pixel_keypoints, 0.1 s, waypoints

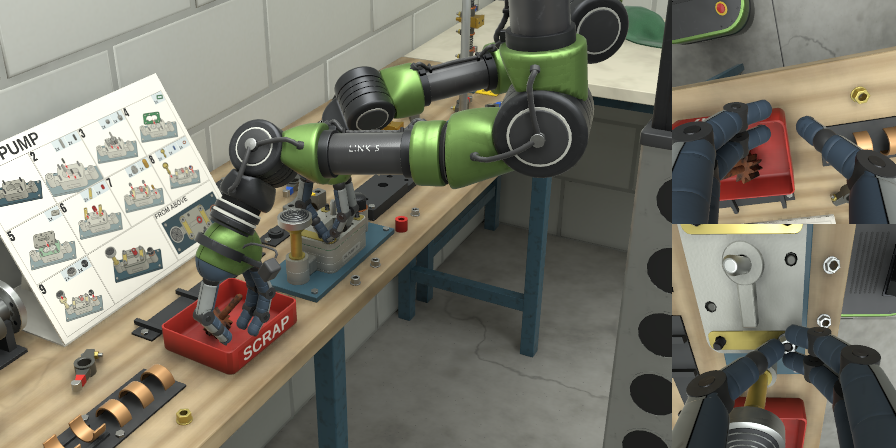R -14 8 1477, 4 89 46, 90 17 -41, 0, tips 0 -8 145, 12 10 148, -12 5 147. L -131 135 1225, 3 88 46, -73 34 -60, 20, tips 0 19 145, 12 -18 147, -12 -18 147. Base. Camera 1578, -3 -88 -47

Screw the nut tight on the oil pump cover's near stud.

R489402501488503503496509499t500520489i500482492m500486493 L392533500386662499413642501t500500500i500500500m500500500 B500500500
